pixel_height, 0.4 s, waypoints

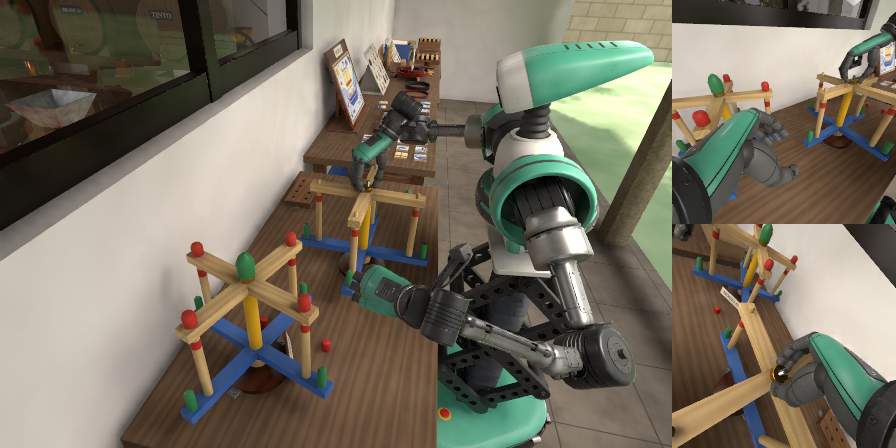R 96 494 922, 0 100 -1, -91 -1 -41, 26, tips 17 27 124, 24 67 125, 6 67 125, -10 43 56, -22 42 51. L 108 524 560, 15 76 63, 85 22 -47, 46, tips 15 -16 124, 21 -78 125, 4 -77 125, -13 -78 121, -28 -80 109. Base. Camera 774, 1 56 83, 100 -2 0

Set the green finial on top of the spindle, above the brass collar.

R367177299500500500516t499490500i500510500m500510500r500498504l500498504 L384287250500500500499t500500500m500500500r500500500l500500500 B500500500
